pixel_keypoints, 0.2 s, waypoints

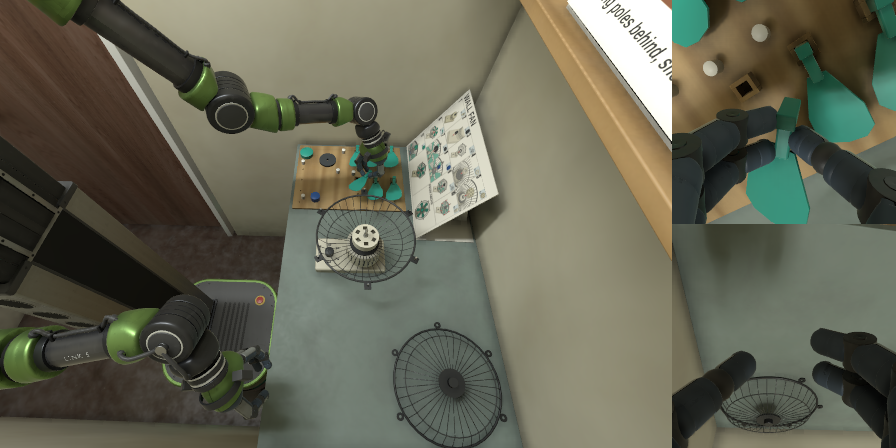R -147 309 595, 33 43 84, -18 -84 51, 34, tips 0 -26 146, 12 25 146, -12 25 147. L 108 -172 1005, -5 42 90, 76 61 -24, 6, tips 0 11 145, 12 -12 147, -12 -12 146. Base. Camera 877, 0 -51 -86

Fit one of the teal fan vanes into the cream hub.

R386731500426757497425707502t500500500 L542388465538426470536420470t500491496i500509497m500508497 B500500500
